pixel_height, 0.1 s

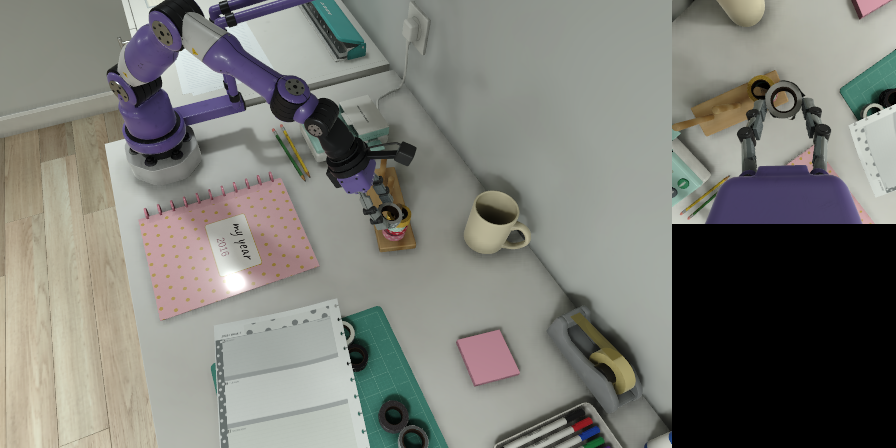R 81 650 502, 48 87 -12, -22 -1 -98, 44. Camera 768, 0 81 59, 100 0 0

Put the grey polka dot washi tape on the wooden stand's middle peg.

R384197122501497500498
